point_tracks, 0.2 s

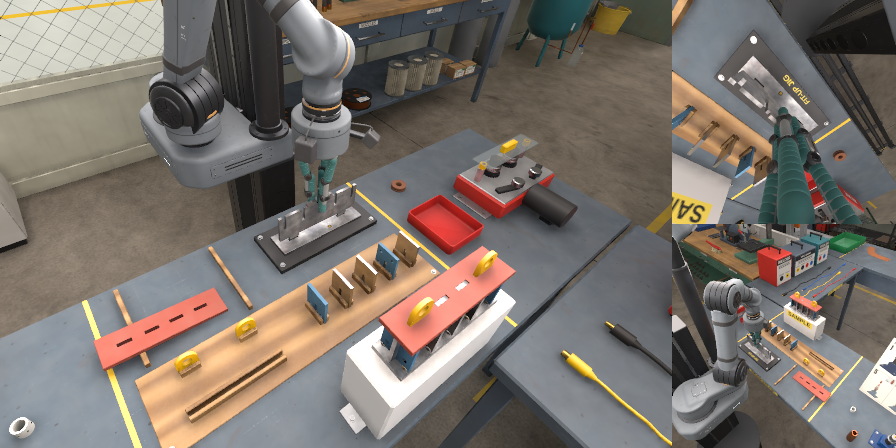R -36 -44 768, -6 70 71, -62 -59 53, 11. Base. Camera 595, 6 -70 -71
0: (319.0, 151.6, 0.683)
1: (321.8, 205.5, 0.760)
2: (312.7, 196.9, 0.776)
base: (0.000, 0.000, 0.000)

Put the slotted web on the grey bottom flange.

0: (318.6, 153.2, 0.686)
1: (319.8, 205.2, 0.766)
2: (314.0, 199.7, 0.777)
